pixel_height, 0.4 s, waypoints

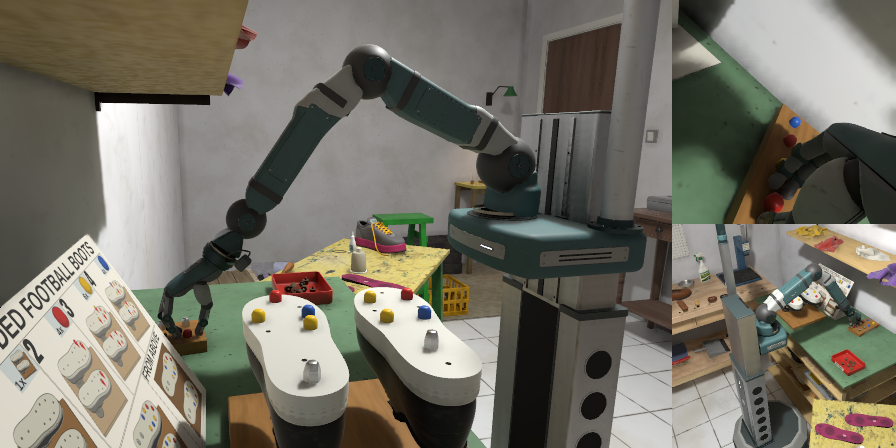R -276 371 857, 0 100 0, -98 0 -19, 22, tips 15 28 124, 23 65 125, 6 66 125. Base. Camera 409, 0 19 98, 100 -1 0

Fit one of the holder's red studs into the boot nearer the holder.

R187329038500500500489t500507500i500495501m500494501 B500500500
